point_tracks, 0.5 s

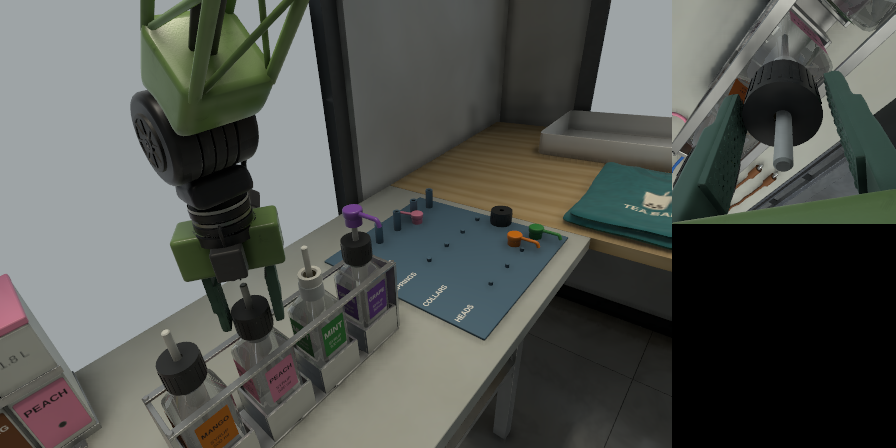R -103 118 493, 12 86 49, 98 -19 9, 54. Base. Camera 500, -13 -86 -49
0: (228.4, 236.4, 0.434)
1: (223.1, 323.7, 0.490)
2: (282.0, 311.2, 0.496)
base: (0.000, 0.000, 0.000)

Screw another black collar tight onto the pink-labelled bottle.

0: (229.1, 236.4, 0.435)
1: (231.3, 337.4, 0.468)
2: (272.4, 300.0, 0.519)
